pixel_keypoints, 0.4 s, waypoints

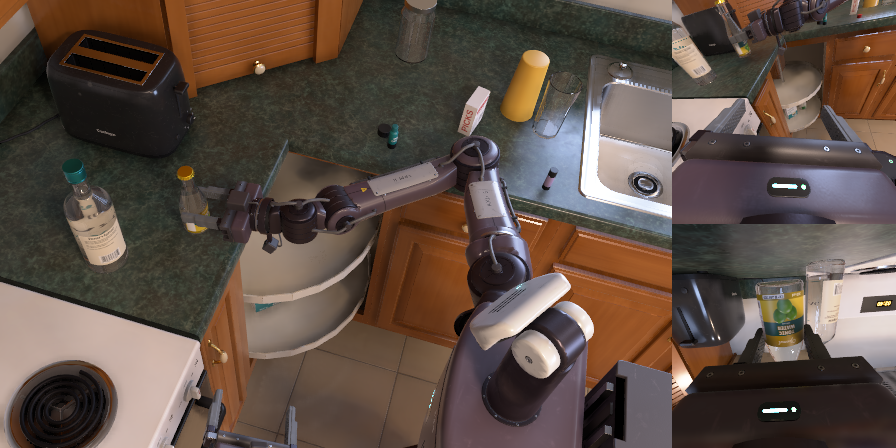R -270 -37 1260, -98 -15 16, -22 79 -57, 53. L -130 293 1059, -2 -58 82, 93 28 22, 110. Camera 1494, 6 -59 -80

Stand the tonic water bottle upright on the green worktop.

R415495513361462509349499513 L411864500456785500379758500
